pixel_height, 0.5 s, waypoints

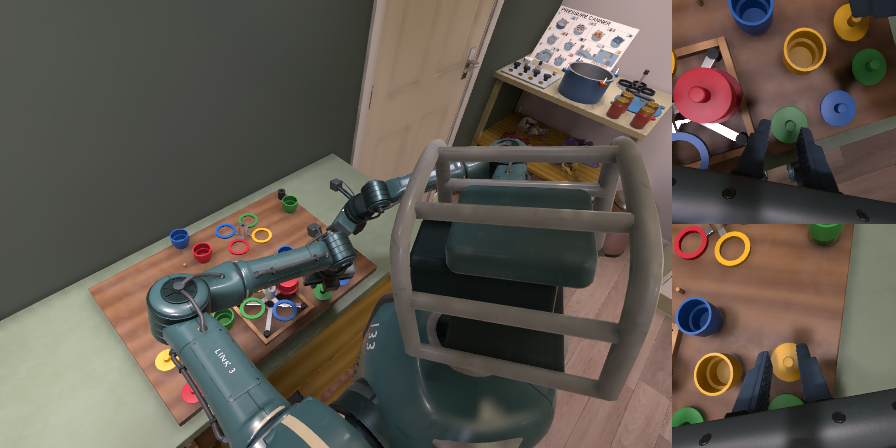R 52 772 730, -47 86 19, 41 2 91, 26. L 36 766 563, -10 94 33, 96 1 27, 28. Base. Camera 849, 7 71 70, 100 -9 0

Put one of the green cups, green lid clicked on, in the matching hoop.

R327232077500500500500 L323279077501500500500 B500500500
